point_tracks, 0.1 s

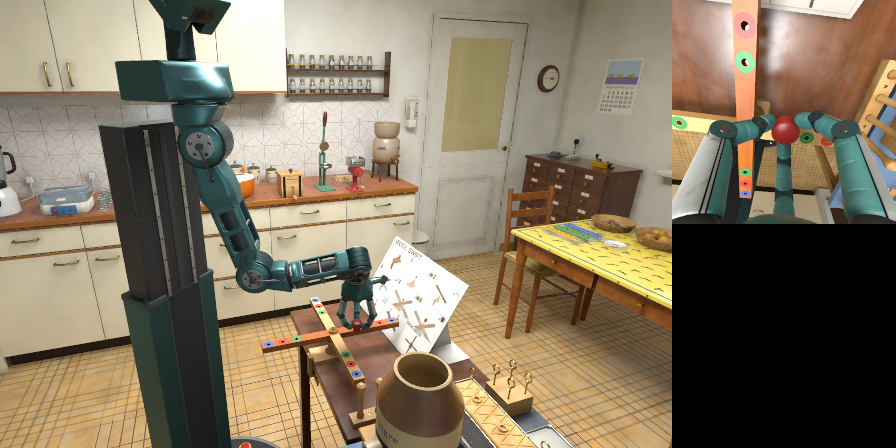R 61 290 1182, 1 94 34, -5 34 -94, 27, tips 0 -20 152, 20 12 152, -20 11 152. Base. Camera 1599, 0 -94 -34
0: (356.1, 285.4, 1.141)
1: (355.8, 317.1, 1.204)
2: (355.7, 326.3, 1.160)
3: (0.000, -0.020, 0.152)
4: (0.020, 0.012, 0.152)
5: (-0.020, 0.011, 0.152)
base: (0.000, 0.000, 0.000)

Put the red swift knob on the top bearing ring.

0: (343.0, 283.0, 1.165)
1: (342.2, 315.5, 1.221)
2: (343.5, 321.6, 1.191)
3: (0.000, -0.006, 0.145)
4: (0.000, 0.000, 0.141)
5: (0.000, 0.001, 0.142)
base: (0.000, 0.000, -0.001)
